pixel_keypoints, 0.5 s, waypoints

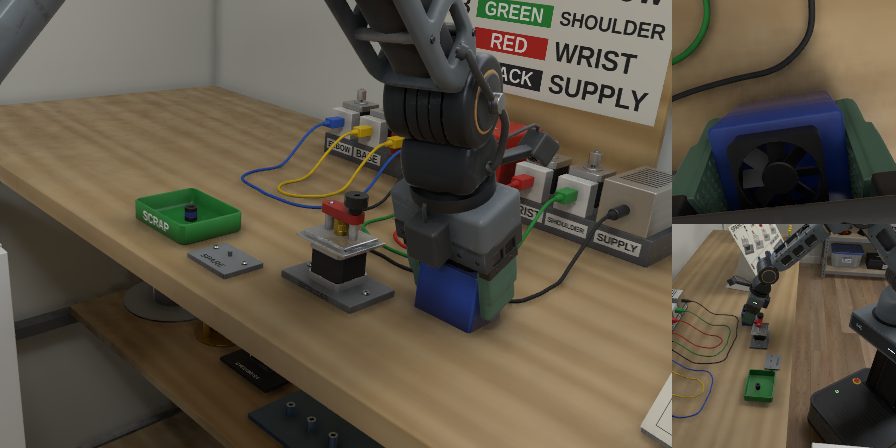R 114 52 671, 18 78 60, 71 32 -63, 63. Camera 1193, 7 -93 -36

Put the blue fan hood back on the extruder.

R586237458571410459636444466
